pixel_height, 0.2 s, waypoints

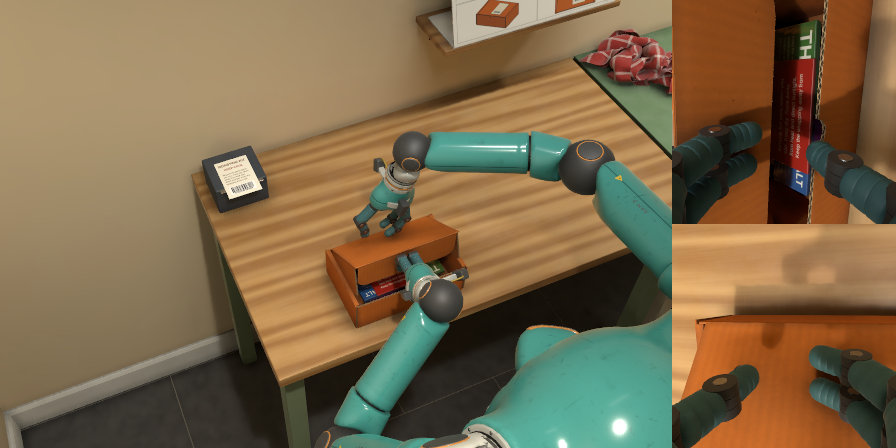R 57 1233 1015, -26 97 4, 88 22 42, 31, tips 0 -25 145, 12 24 147, -12 24 147. L 119 1251 904, -14 70 70, 27 71 -65, 29, tips 0 23 145, 12 -22 146, -12 -25 147. Base. Camera 1364, -2 77 64, 100 2 0

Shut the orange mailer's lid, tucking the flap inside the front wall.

R377235119498500499503i500500500m500506501 L409282098498500499503t500501500i500500500m500495501 B501500500
